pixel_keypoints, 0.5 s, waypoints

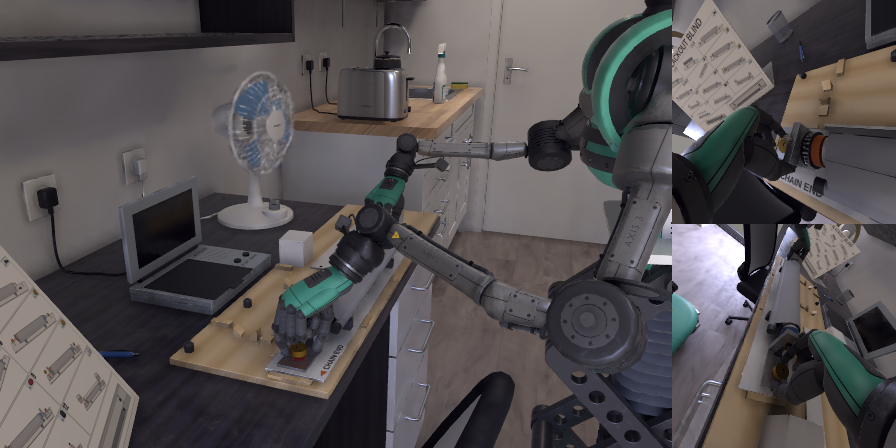R 121 27 1349, -5 97 25, -52 19 -83, 19, tips 15 23 124, 15 70 125, 7 43 74, -10 40 66, -21 39 59. L -53 189 886, -8 96 28, 94 -3 34, 21, tips 15 -22 125, 15 -72 125, 6 -43 74, -10 -40 66, -21 -39 59. Base. Camera 511, 0 -94 -33

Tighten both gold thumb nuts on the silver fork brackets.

R554441500554512502545518498t500500500i500500500m500500500r500500500l500500499 L470572499475678499453682500t500500500i500502500m500500500r500500500l500500500 B500500500
